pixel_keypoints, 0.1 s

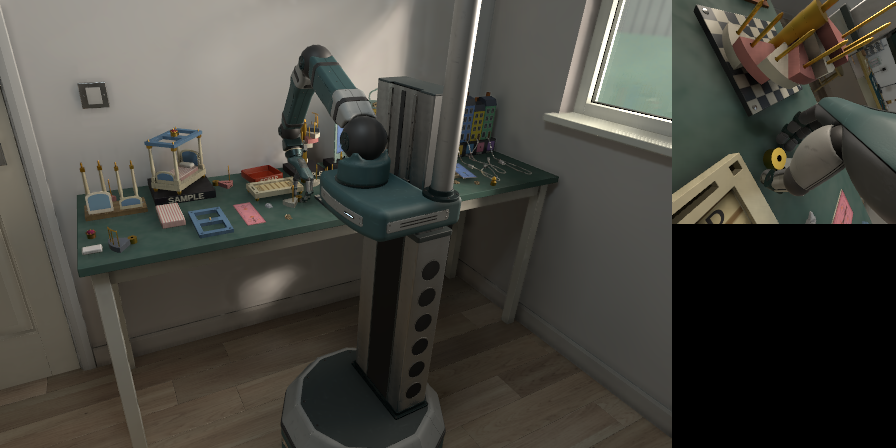R -132 -102 1674, -25 89 37, 68 44 -60, 39, tips 15 20 124, 21 74 125, 5 74 125. Base. Camera 1479, 3 -89 -45

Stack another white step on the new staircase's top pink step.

R470410500459453498467460502t500504500i500496500m500495500 B500500500
